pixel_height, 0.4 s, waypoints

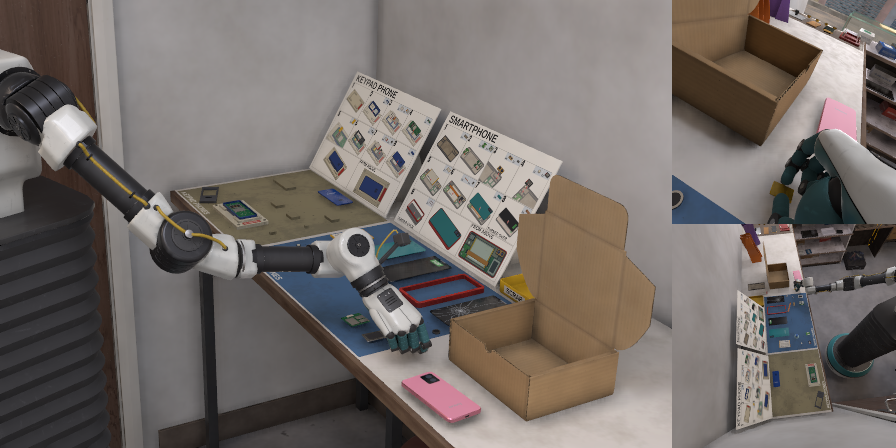R 155 944 1695, 25 95 17, 56 0 -83, 3, tips 18 33 106, 19 59 108, 7 44 67, -10 41 60, -21 40 54. Base. Camera 956, 0 38 93, 100 -1 0

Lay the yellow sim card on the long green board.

R398316059500518501497t500502498i500498499m500500501r500500500l500500500 B500500500
